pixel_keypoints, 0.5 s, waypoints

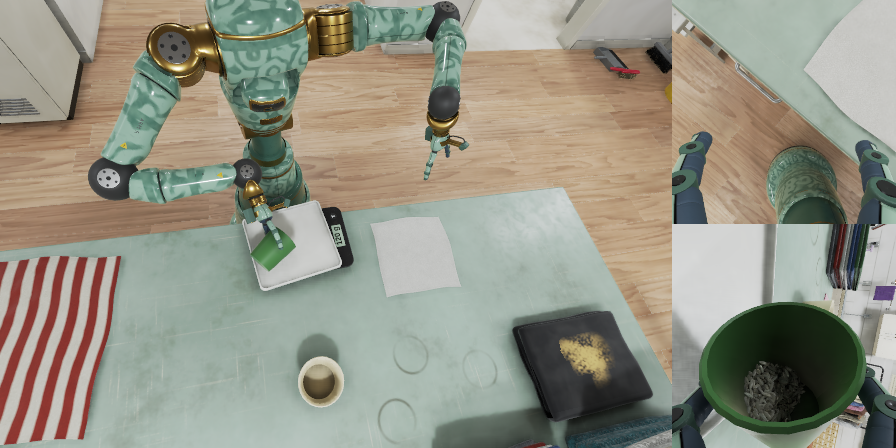R -133 49 742, 37 92 7, 37 -8 -93, 58, tips 0 -35 96, 0 34 97. L 254 -148 830, 15 63 76, -67 63 -39, 83, tips 0 50 96, 0 -49 97. Camera 782, 11 -43 -89

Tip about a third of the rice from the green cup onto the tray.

R423455515437531493446527516t500519498i500471495 L604350500588429500611394500t500500500i500500500
